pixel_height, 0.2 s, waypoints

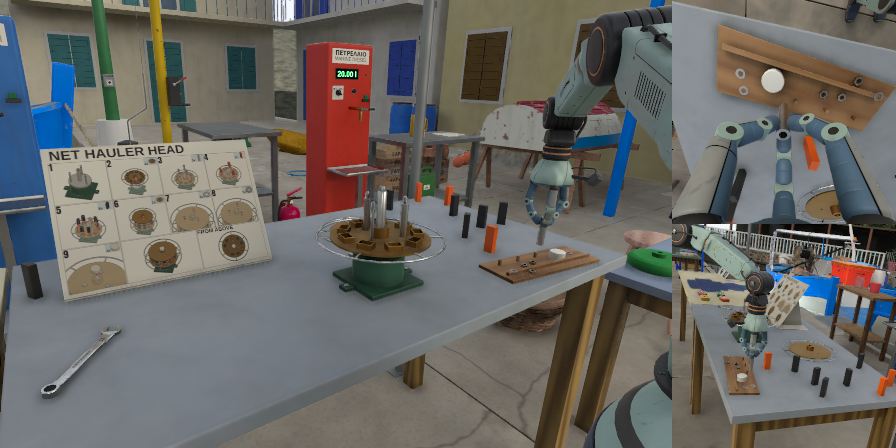R 511 304 993, 0 100 0, -97 0 -24, 10, tips 0 -14 146, 11 6 146, -11 6 146. Base. Camera 403, 1 31 95, 100 -2 0

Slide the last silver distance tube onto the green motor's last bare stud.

R538213118500500500490t500510495i488493493m511493493 B500500500
